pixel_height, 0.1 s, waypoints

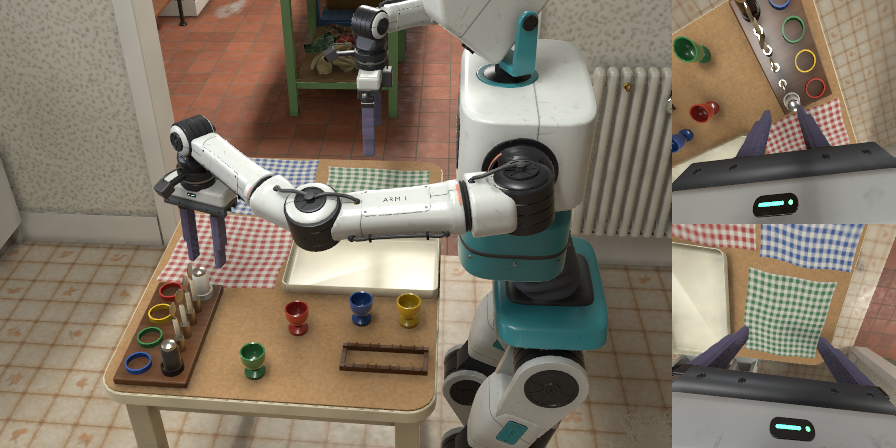R 43 848 1542, 0 100 0, 14 0 99, 128. L -288 902 1187, -4 100 -2, -91 -3 41, 48. Base. Camera 1017, -3 58 82, 100 5 0

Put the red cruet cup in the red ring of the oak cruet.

R371134169 L225256119494530507506 B500500500
